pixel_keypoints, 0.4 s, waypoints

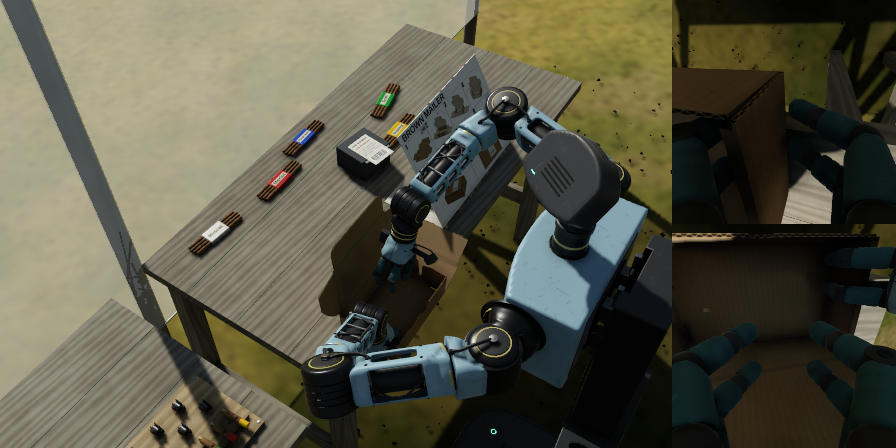R 134 129 1693, -13 76 63, -56 47 -68, 39, tips 18 -28 131, 19 28 131, -19 28 131, -19 -28 131. L 104 301 1699, 15 45 88, -57 77 -29, 24, tips 19 11 128, 19 -30 130, -19 -29 130, -19 11 128. Base. Camera 1495, -6 -66 -75

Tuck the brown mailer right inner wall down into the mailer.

R595470534589525527578541522t500500500i500500500m500500499r500500500 L534634482533681477546654481t500512502i500505500m500505501r500512503 B500500500
